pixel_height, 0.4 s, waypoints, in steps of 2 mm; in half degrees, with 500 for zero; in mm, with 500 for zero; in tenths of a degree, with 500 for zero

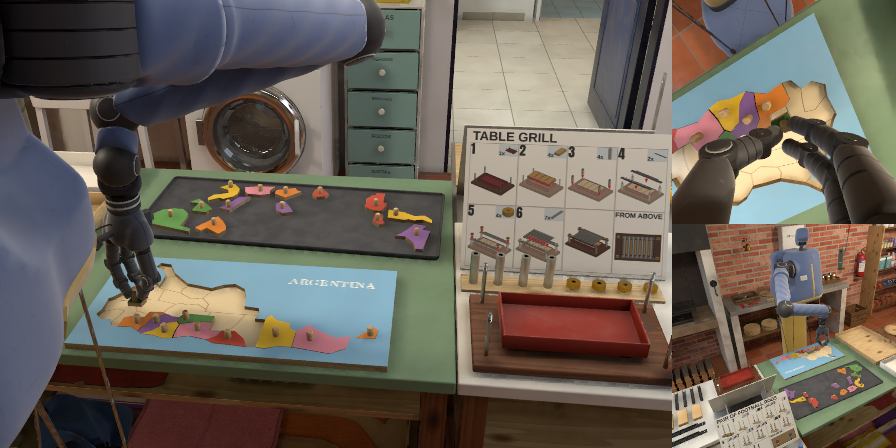R -397 802 1144, -2 100 2, -76 -3 65, 1, tips 0 -13 177, 15 14 179, -15 8 177. Base. Camera 1670, -1 50 86, 100 2 0

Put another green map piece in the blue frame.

R137289431499499500499t500504499i500494498m500500500 B500500500
